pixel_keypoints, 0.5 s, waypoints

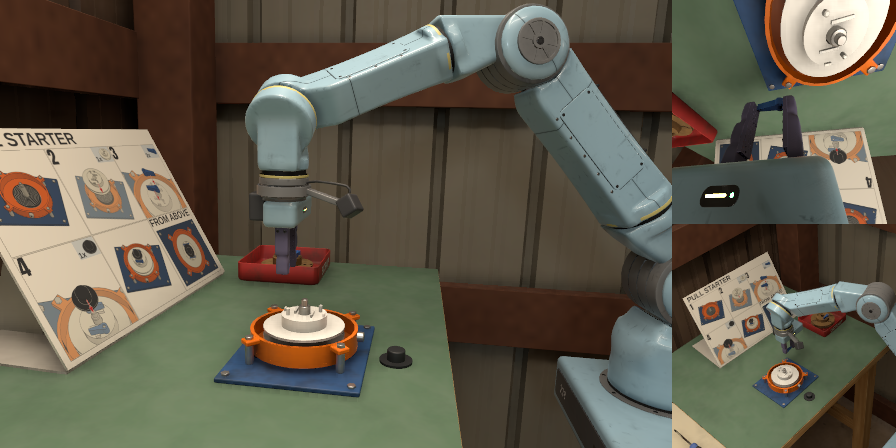R -69 53 685, -2 98 19, -15 18 -97, 29. Base. Camera 275, 3 -98 -18

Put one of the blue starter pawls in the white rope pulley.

R452443389453588374448596412 B500500500
